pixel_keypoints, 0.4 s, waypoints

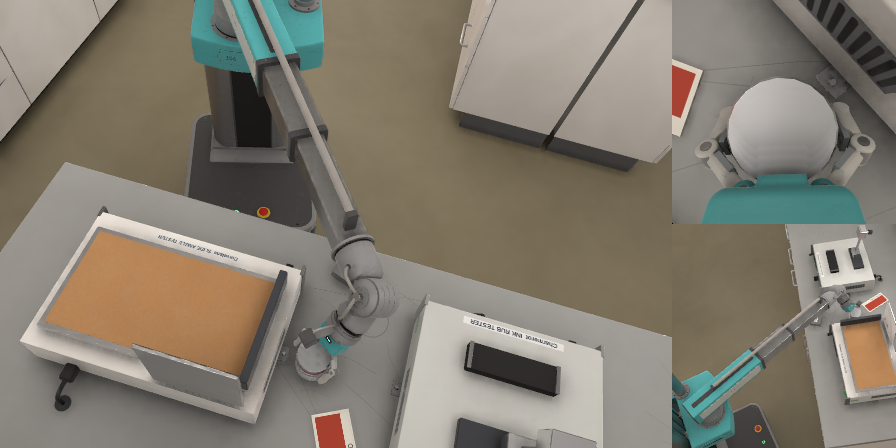R -52 260 993, -60 68 42, -56 -73 39, 69. Camera 1010, 10 -53 -85

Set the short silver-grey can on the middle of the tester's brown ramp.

R510648500482730503461681497
